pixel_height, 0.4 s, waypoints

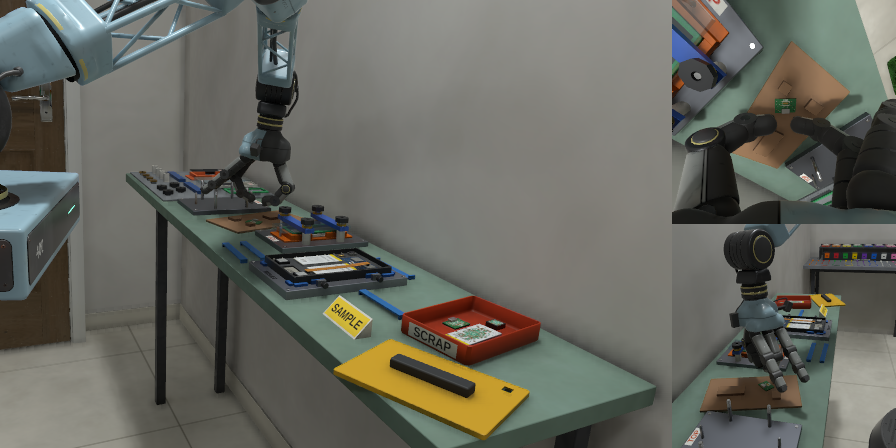R -163 303 1413, -10 99 2, -97 -11 22, 16, tips 0 -21 158, 30 123 159, 0 18 161, -30 125 157. Camera 360, 2 23 97, 100 -8 0

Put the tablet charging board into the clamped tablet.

R254204048501496499501t500500500i500502498m500500500r500500500
